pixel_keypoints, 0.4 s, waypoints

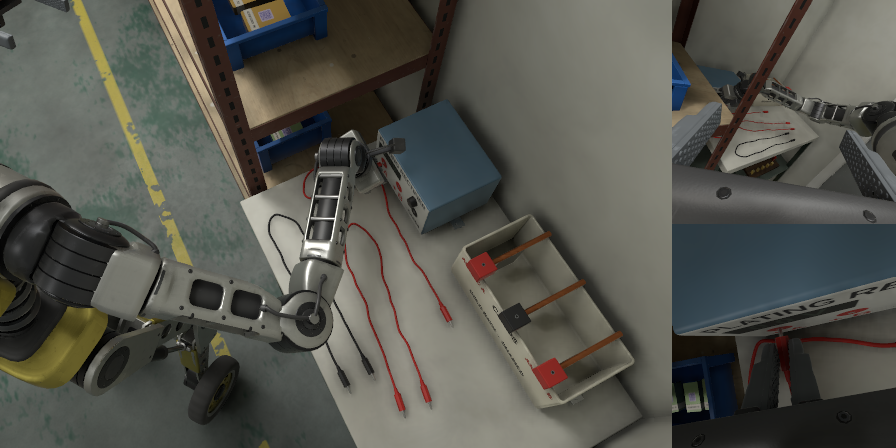R 78 -117 1100, 34 -2 94, 46 88 -15, 11. L -457 -308 818, 92 37 -9, -34 70 -63, 110. Base. Camera 1027, -1 -38 -92

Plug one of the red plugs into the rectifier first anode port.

R528399503543401502547414503 L138157500 B500500500
